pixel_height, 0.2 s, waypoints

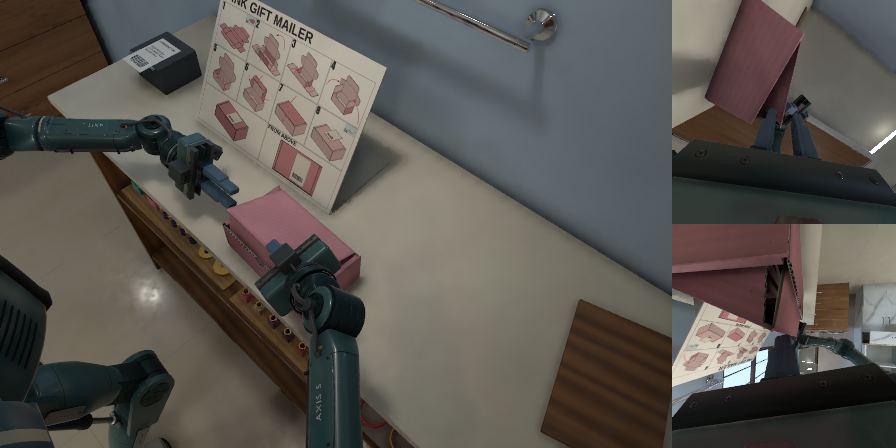R -98 642 426, -45 46 77, -76 25 -60, 0. L -191 665 555, 74 7 -66, 27 -94 20, 22. Base. Camera 771, 0 80 59, 100 0 0

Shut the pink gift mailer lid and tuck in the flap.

R274252120500500500500 L218186107500500500500 B500500500
